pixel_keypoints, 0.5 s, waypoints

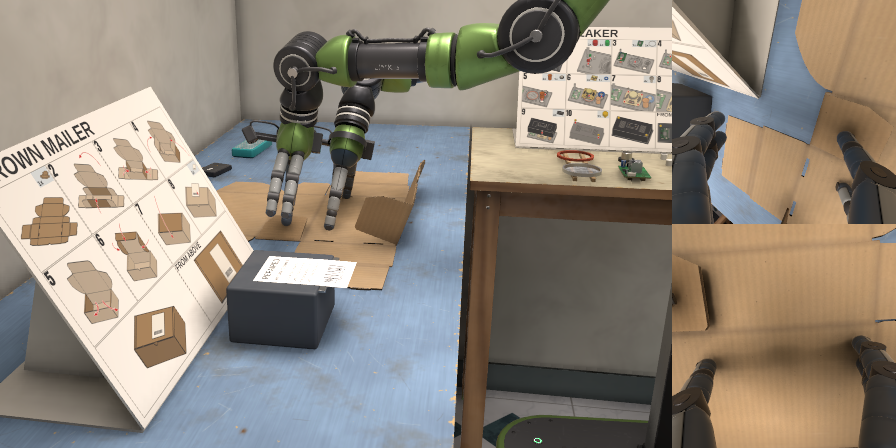R -1 -29 1323, -17 91 38, 12 -36 93, 126, tips 0 -82 142, 12 78 144, -12 83 142. L -83 -19 1167, -16 98 -7, 2 8 100, 121, tips 0 68 147, 12 -70 147, -12 -70 147. Base. Camera 1252, -1 -94 -35

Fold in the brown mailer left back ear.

R511388502495505504505462503t500503501i500500500m500494503 L459375504451492506437478503t500520491i500492497m500492497 B500500500
